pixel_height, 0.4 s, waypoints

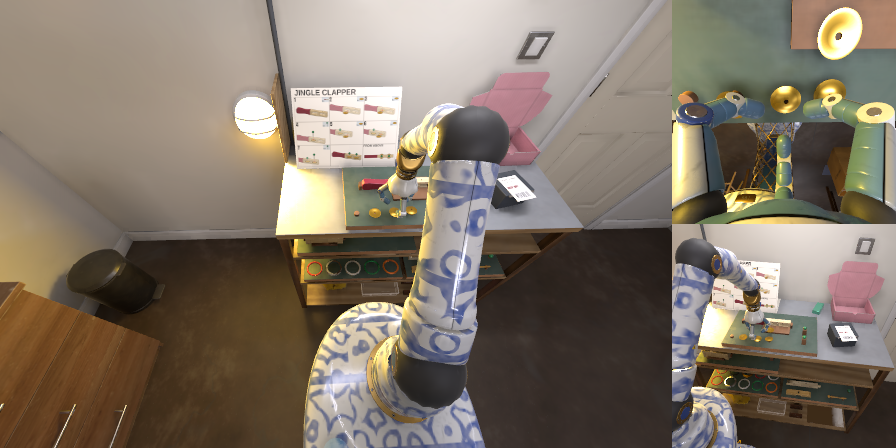R 205 654 549, 1 100 0, 88 -1 -48, 46, tips 0 -31 133, 27 16 133, -27 15 132. Base. Camera 724, 0 81 59, 100 0 0

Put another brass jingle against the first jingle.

R394213030502488510501t500500500i500500500m500500499 B500500500
